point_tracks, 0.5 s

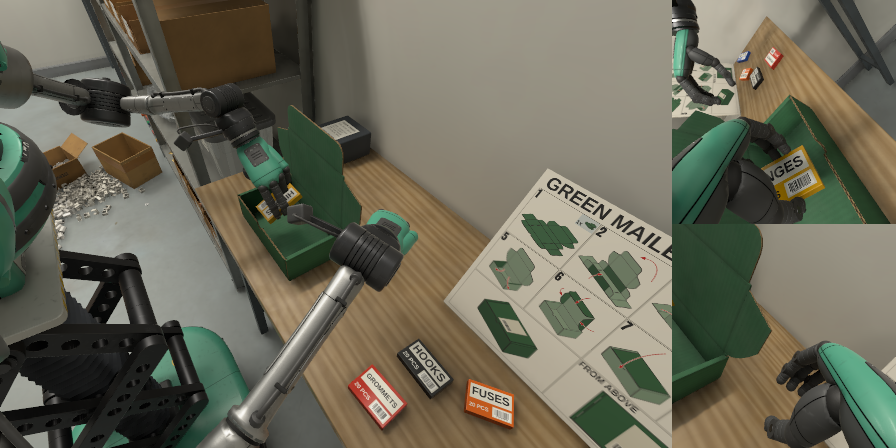R 62 48 596, -6 49 87, 51 -73 45, 38, tips 15 21 124, 21 73 125, 4 73 125, -13 73 122, -27 75 110. L -135 -45 736, 15 59 79, -56 -60 56, 50, tips 15 -15 124, 23 -81 125, 6 -80 125, -10 -43 56, -22 -42 51. Base. Camera 1394, 1 -70 -72
0: (383.1, 215.3, 0.492)
1: (362.9, 264.0, 0.583)
2: (378.3, 238.2, 0.609)
3: (0.015, 0.021, 0.124)
4: (0.021, 0.073, 0.125)
5: (0.004, 0.073, 0.125)
6: (-0.013, 0.073, 0.122)
7: (-0.027, 0.075, 0.110)
10: (252.4, 160.4, 0.641)
11: (264.3, 192.7, 0.755)
12: (279.4, 211.4, 0.716)
13: (0.015, -0.015, 0.124)
14: (0.023, -0.081, 0.125)
15: (0.006, -0.080, 0.125)
16: (-0.010, -0.043, 0.056)
17: (-0.022, -0.042, 0.051)
base: (0.000, 0.000, 0.000)

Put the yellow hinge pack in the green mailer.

0: (382.8, 215.0, 0.492)
1: (362.7, 263.7, 0.583)
2: (378.1, 238.0, 0.609)
3: (0.015, 0.020, 0.124)
10: (264.7, 188.0, 0.680)
11: (276.2, 216.7, 0.790)
12: (287.9, 231.5, 0.758)
13: (0.015, -0.028, 0.122)
14: (0.023, -0.076, 0.125)
15: (0.006, -0.071, 0.123)
16: (-0.010, -0.043, 0.055)
17: (-0.021, -0.041, 0.051)
